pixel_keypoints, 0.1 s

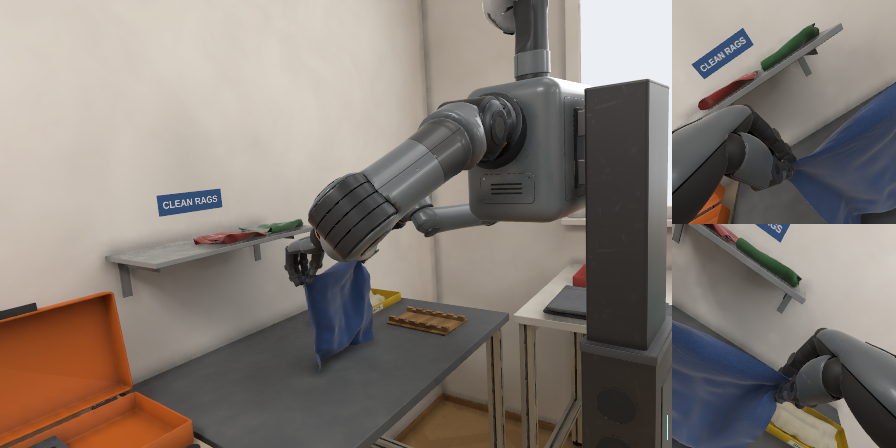R 70 93 1269, -22 95 23, -77 -32 56, 0, tips 14 43 124, 24 53 125, 6 52 127, -13 47 121. L -71 128 1089, -8 91 41, 76 32 -57, 0, tips 16 -42 123, 24 -53 125, 6 -51 126, -13 -48 121. Base. Camera 502, -8 -99 -13

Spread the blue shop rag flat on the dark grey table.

R543502488537566488528560492t507535483i498481491m500486493r500500500 L482529486482598488476593488t505469485i498519491m500512493r500500500 B500500500
